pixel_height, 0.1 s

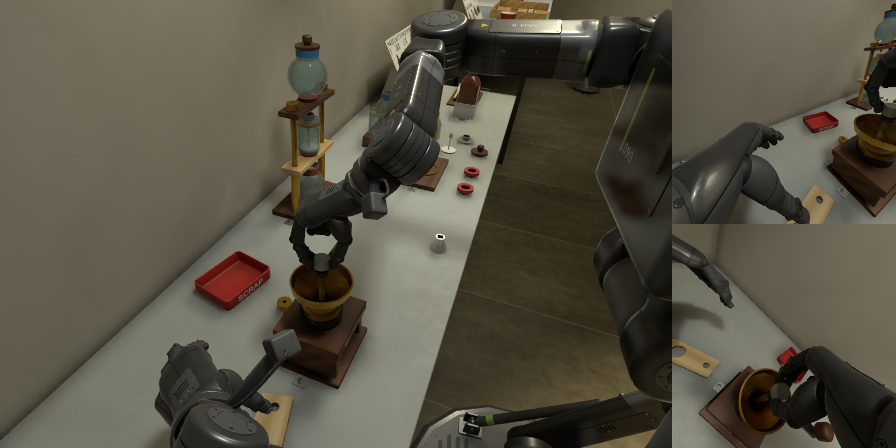R -12 440 518, 1 100 0, -97 1 23, 20, tips 16 28 124, 24 62 125, 6 63 125, -10 40 63, -21 39 56. L -124 487 338, 20 83 53, 80 17 -57, 96, tips 15 12 123, 21 -106 124, 4 -106 125, -13 -107 122, -28 -104 102. Base. Camera 650, 1 58 81, 100 -2 0

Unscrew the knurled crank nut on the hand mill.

R321258211499445500485t500517495i498490497m500492497r500500498l500500498 L229376162500500500500 B500500500
